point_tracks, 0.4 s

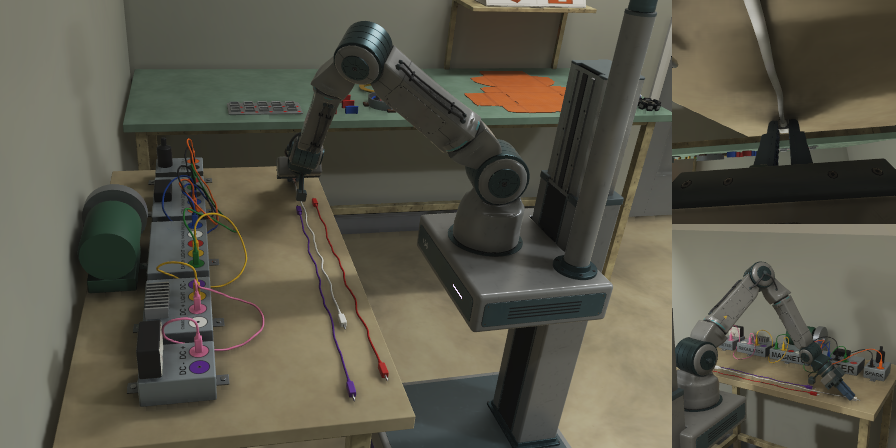R -113 -126 1830, -19 19 96, -98 5 -21, 11. Base. Camera 1580, 5 -88 -48
0: (299.1, 163.7, 1.714)
1: (298.5, 175.8, 1.833)
2: (287.1, 176.2, 1.826)
base: (0.000, 0.000, 0.000)

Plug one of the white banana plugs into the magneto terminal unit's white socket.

0: (300.4, 142.8, 1.678)
1: (298.3, 163.0, 1.791)
2: (290.8, 162.0, 1.788)
